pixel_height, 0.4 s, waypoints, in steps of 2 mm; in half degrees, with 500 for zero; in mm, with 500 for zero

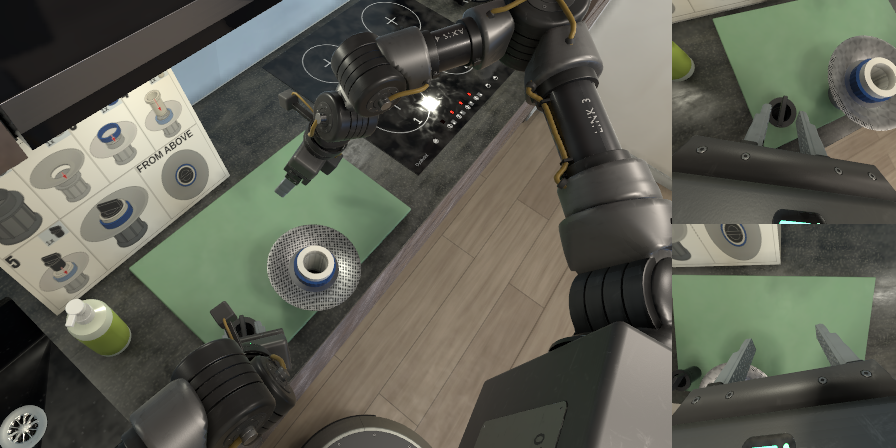R 2 662 489, -33 93 17, 43 -1 90, 85. L -63 705 198, -16 79 59, 96 0 27, 36. Camera 1722, 10 86 50, 99 -12 0

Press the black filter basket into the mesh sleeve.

R293171530500500500500 L242328495
